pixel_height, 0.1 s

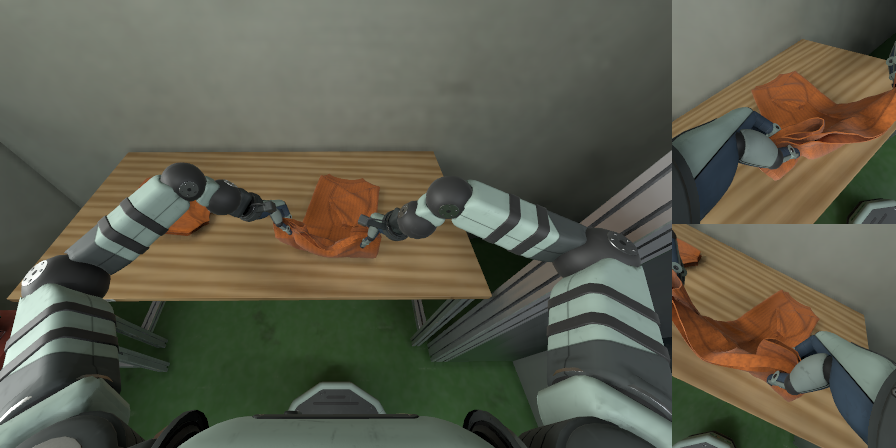R 70 523 353, -44 89 -15, 10 21 97, 0, tips 12 28 105, 18 40 105, 3 41 106, -10 39 103. L -120 522 389, 43 86 -27, -20 -20 -96, 0, tips 12 -32 105, 18 -42 105, 3 -41 107, -10 -38 102. Base. Head 0 52. Camera 763, 0 79 61, 100 0 0

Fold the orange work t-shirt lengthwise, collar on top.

R362240240500500500500t507543474i496476486m501486492r500500499 L289228242500500500500t507460474i497524487m501515490r499499501 E501500
